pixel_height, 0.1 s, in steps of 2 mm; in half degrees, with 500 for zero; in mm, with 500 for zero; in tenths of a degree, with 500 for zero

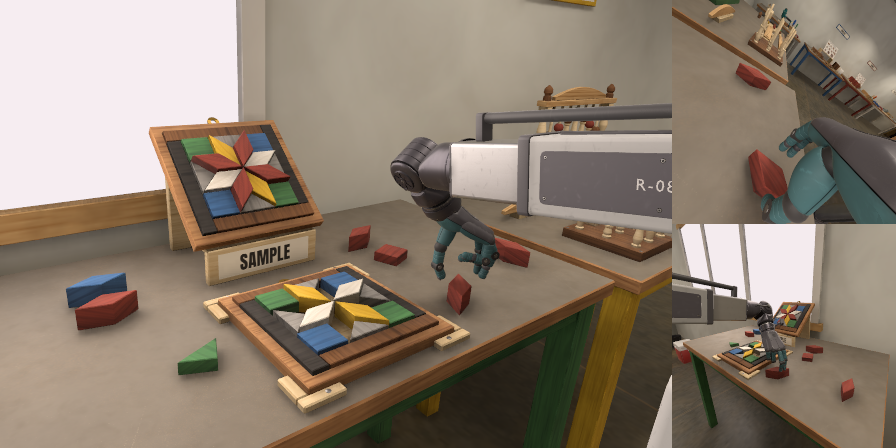R 244 379 826, 0 100 0, 97 0 23, 61, tips 15 9 122, 24 85 123, 7 86 123, -9 32 79, -18 32 70. Base. Camera 1281, 2 34 94, 100 -5 0

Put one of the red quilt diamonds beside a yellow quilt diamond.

R459277444500500500482t500509500i500488500m500490500r500500499l500500500 B500500500
